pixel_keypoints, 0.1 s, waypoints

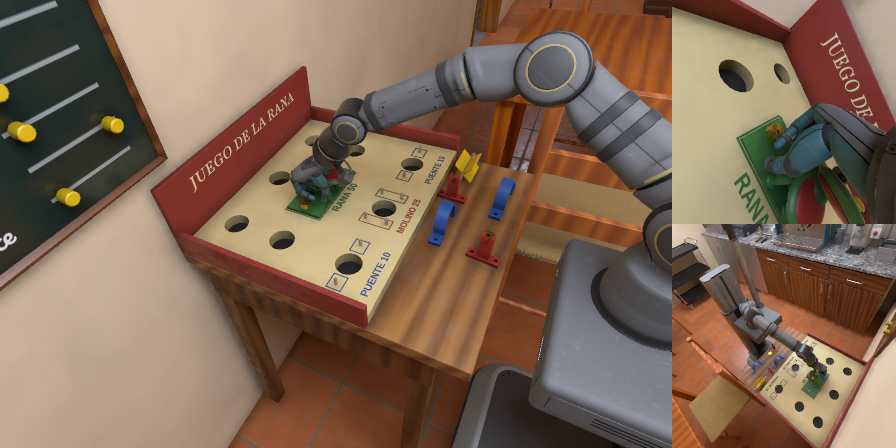R -50 -55 878, 15 61 78, -98 -3 21, 9, tips 13 16 104, 16 38 98, 6 36 62. Base. Camera 623, -8 -71 -70

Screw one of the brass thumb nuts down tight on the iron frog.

R461395501480462497458467488t500500500i498535508m500500500 B500500500
